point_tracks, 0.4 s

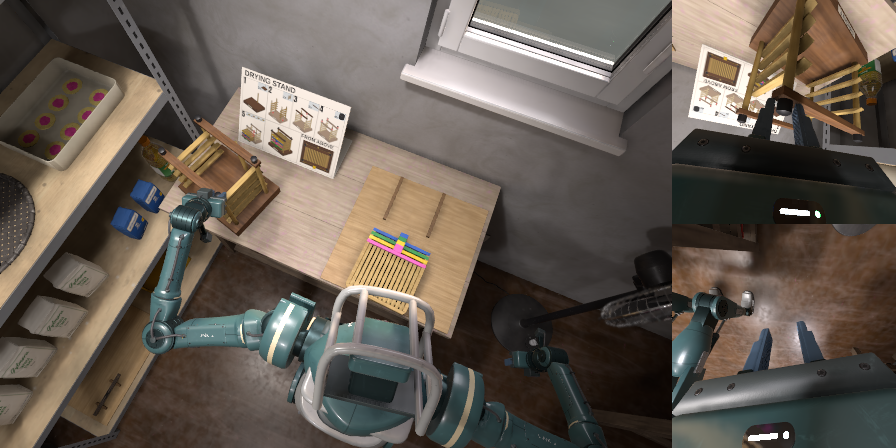R 594 464 1292, -11 39 91, 99 13 6, 36. L -358 -87 1175, 9 -36 93, -99 -14 4, 26. Base. Camera 1850, 0 -36 -93
0: (534.3, 359.6, 1.183)
1: (505.4, 361.3, 1.291)
2: (521.4, 363.1, 1.294)
10: (200.2, 206.9, 1.063)
11: (209.3, 193.3, 1.176)
12: (224.0, 195.4, 1.174)
base: (0.000, 0.000, 0.000)

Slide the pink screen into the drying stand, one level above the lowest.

0: (534.1, 359.5, 1.183)
1: (505.3, 361.2, 1.291)
2: (521.3, 362.9, 1.295)
10: (199.4, 207.9, 1.057)
11: (207.1, 194.1, 1.170)
12: (225.1, 196.7, 1.167)
